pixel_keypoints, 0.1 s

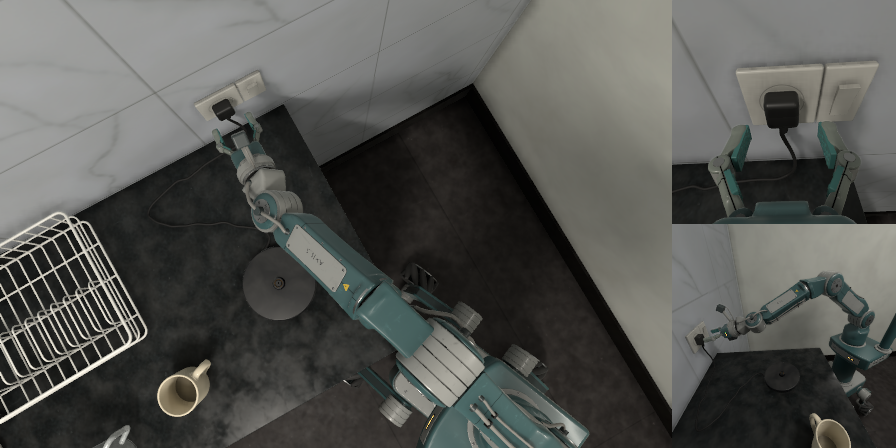R -193 -185 893, -46 -81 35, 88 -47 5, 56. Base. Camera 1902, 0 -11 -99

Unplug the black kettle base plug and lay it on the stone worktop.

R417412513374352512410325512 B500500500
